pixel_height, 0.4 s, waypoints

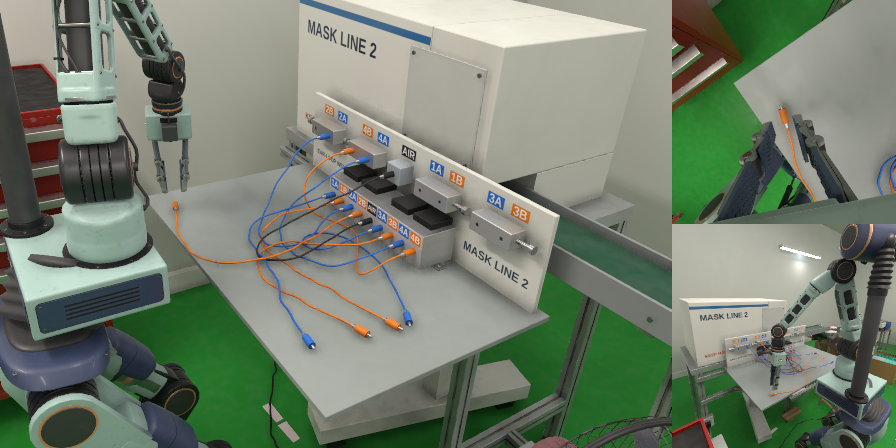R -348 623 1317, -2 100 8, 96 0 27, 30. Base. Camera 696, 2 48 88, 100 -5 0

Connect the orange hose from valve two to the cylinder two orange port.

R174200023501500500500 B500500500
